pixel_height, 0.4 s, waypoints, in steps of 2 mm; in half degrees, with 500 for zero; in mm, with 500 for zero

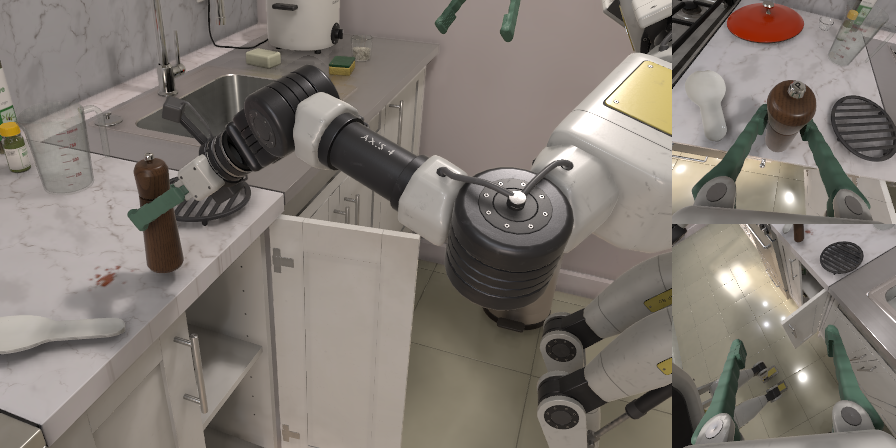R 252 269 1142, -44 73 -52, -71 8 70, 124. L -264 445 782, -75 61 26, 33 0 94, 44. Camera 1476, 0 51 86, 100 -1 0

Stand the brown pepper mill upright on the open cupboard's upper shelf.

R473027604 L202204524501507499490
